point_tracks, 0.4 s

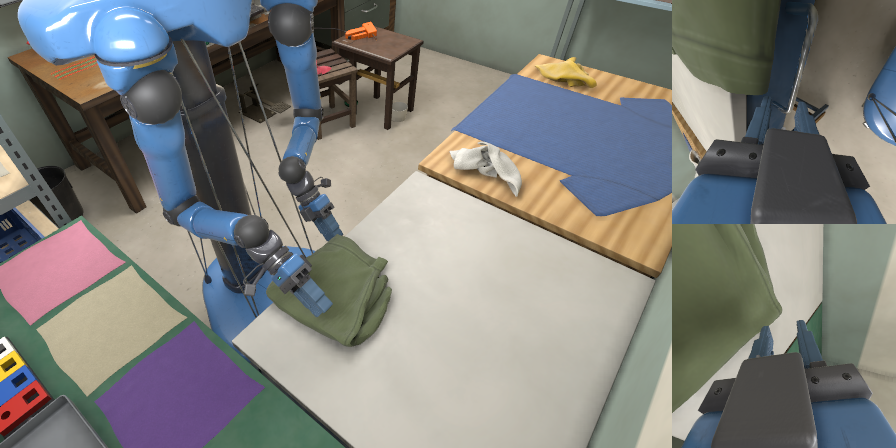R -32 180 948, 68 73 -3, 36 -37 -85, 36. L -8 32 1274, 51 82 26, -57 10 81, 36. Base. Camera 1047, -3 -69 -72
0: (282.6, 265.6, 0.952)
1: (315.9, 308.7, 0.972)
2: (324.5, 303.2, 0.924)
10: (310.6, 199.7, 1.244)
11: (326.9, 234.7, 1.297)
12: (337.7, 233.1, 1.252)
base: (0.000, 0.000, 0.000)

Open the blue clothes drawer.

0: (283.1, 267.9, 0.957)
1: (316.2, 310.8, 0.978)
2: (324.8, 305.4, 0.930)
10: (310.8, 201.8, 1.249)
11: (327.0, 236.6, 1.303)
12: (337.8, 235.1, 1.258)
